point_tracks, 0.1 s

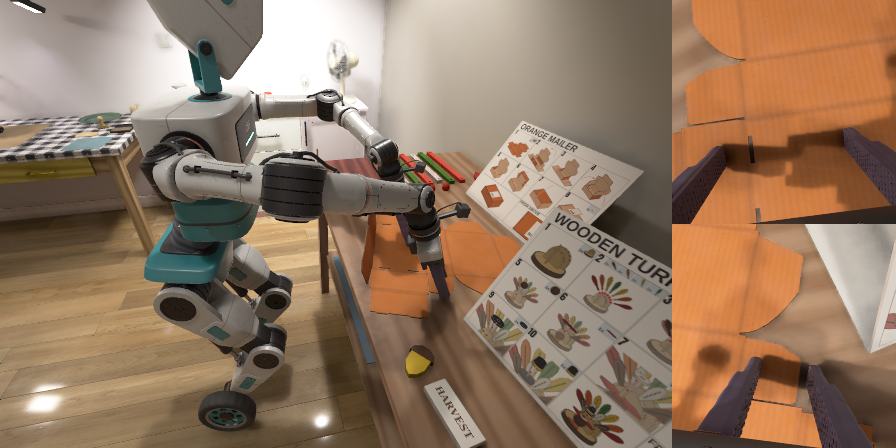R 262 145 794, 38 76 52, -15 61 -78, 50. L 226 15 996, 37 80 47, -16 55 -82, 128. Base. Camera 585, 0 -83 -56
0: (430.2, 246.6, 0.732)
1: (440.0, 271.6, 0.822)
2: (443.1, 293.0, 0.767)
10: (397.4, 195.0, 0.940)
11: (408.9, 242.1, 0.936)
12: (407.6, 215.1, 1.057)
base: (0.000, 0.000, 0.000)

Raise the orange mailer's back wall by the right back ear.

0: (430.4, 249.1, 0.740)
1: (440.0, 273.6, 0.830)
2: (443.0, 295.0, 0.775)
10: (396.5, 200.5, 0.951)
11: (406.6, 247.3, 0.948)
12: (406.1, 220.0, 1.069)
